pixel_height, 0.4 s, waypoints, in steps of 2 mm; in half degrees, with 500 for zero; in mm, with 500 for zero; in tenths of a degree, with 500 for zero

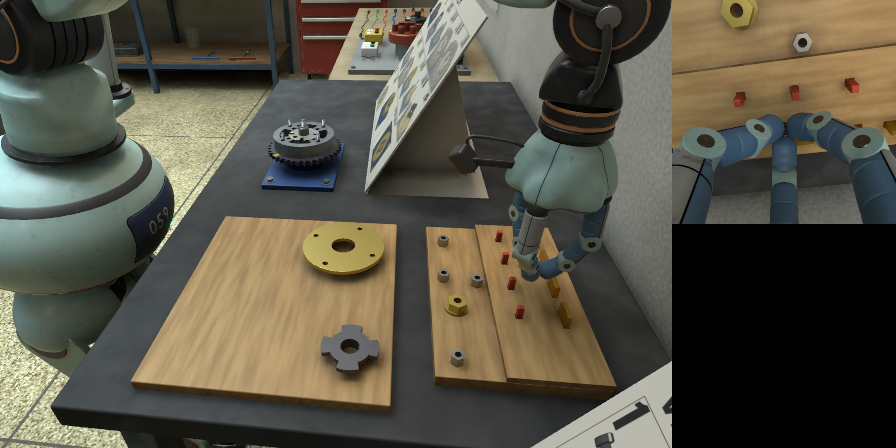R 203 320 384, 0 100 0, 70 0 71, 5, tips 0 -9 147, 9 6 147, -9 6 147. Base. Camera 1246, -2 57 82, 100 3 0

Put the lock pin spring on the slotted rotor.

R428187476500505501495t500501499i497499499m503499499 B500500500
